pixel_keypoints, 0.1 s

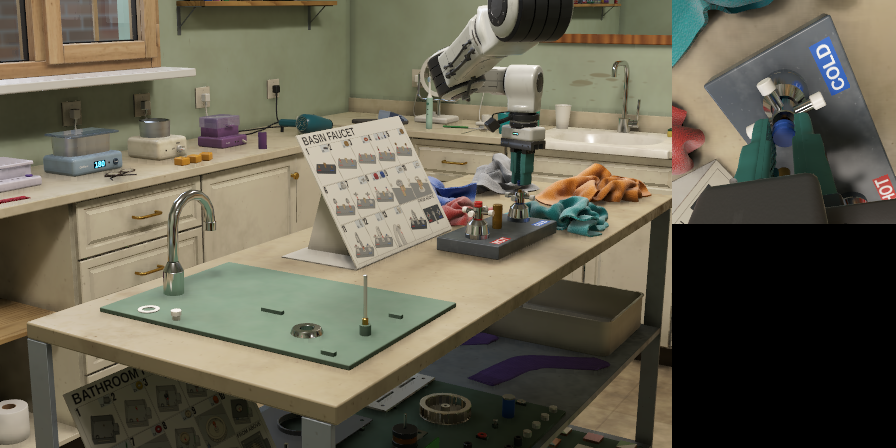R 430 -104 2209, 1 97 23, 59 18 -79, 17. Base. Camera 529, 0 -97 -23

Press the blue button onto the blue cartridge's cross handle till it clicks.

R684357499677433498687435501
